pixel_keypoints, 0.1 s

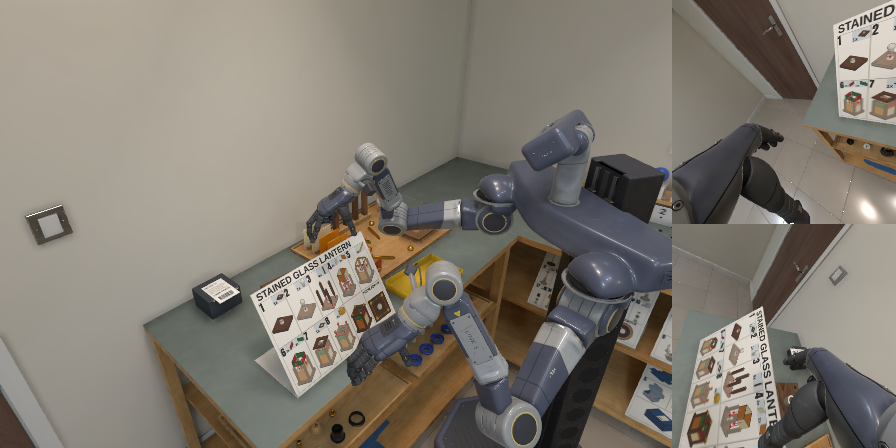R -8 31 1221, 5 87 50, -98 12 -12, 96, tips 15 -12 123, 24 106 124, 6 106 125, -10 39 71, -21 38 61. L 92 294 903, 5 87 50, 98 -12 12, 96, tips 15 12 123, 21 -106 124, 4 -106 125, -13 -107 122, -28 -104 102. Base. Camera 963, -4 -87 -49

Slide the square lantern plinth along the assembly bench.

Rt500501501i500500500m500500500r500501495l500501498 L544645500 B500500500
